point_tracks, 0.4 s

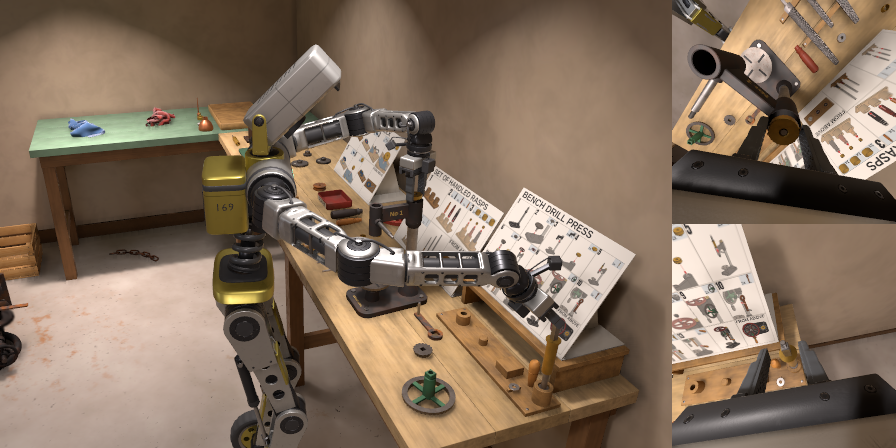R 470 202 1309, 66 54 53, 35 41 -84, 40. L 225 -84 1697, -1 90 44, 67 -32 68, 44. Base. Camera 1005, 1 -90 -44
0: (523.1, 289.2, 1.245)
1: (541.4, 308.2, 1.334)
2: (559.1, 323.0, 1.283)
10: (417.5, 153.3, 1.645)
11: (420.9, 190.4, 1.719)
12: (407.9, 196.8, 1.676)
base: (0.000, 0.000, 0.000)

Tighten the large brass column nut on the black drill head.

0: (523.3, 289.2, 1.246)
1: (541.5, 308.2, 1.334)
2: (559.3, 323.0, 1.284)
10: (417.7, 153.3, 1.646)
11: (421.3, 189.9, 1.723)
12: (407.6, 197.3, 1.673)
